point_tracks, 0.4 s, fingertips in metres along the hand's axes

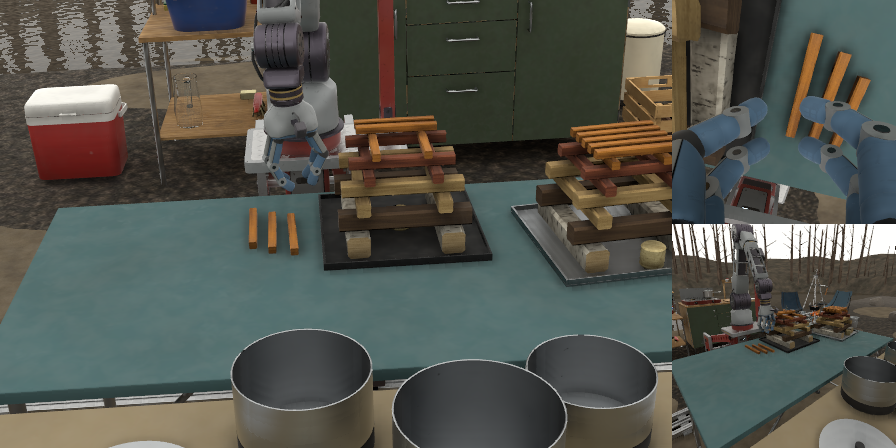R -70 -86 1763, 11 88 46, -94 24 -23, 24, tips 18 -20 146, 18 20 146, -18 20 146, -18 -20 146. Base. Camera 820, -4 -90 -44
0: (288.5, 115.5, 1.708)
1: (308.5, 173.4, 1.768)
2: (285.6, 178.9, 1.758)
3 thumb: (0.018, -0.020, 0.146)
4 index: (0.018, 0.020, 0.146)
5 middle: (-0.018, 0.020, 0.146)
6 ring: (-0.018, -0.020, 0.146)
base: (0.000, 0.000, 0.000)

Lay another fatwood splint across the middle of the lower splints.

0: (287.5, 143.1, 1.732)
1: (303.8, 202.1, 1.786)
2: (280.2, 204.1, 1.783)
5 middle: (-0.018, 0.019, 0.146)
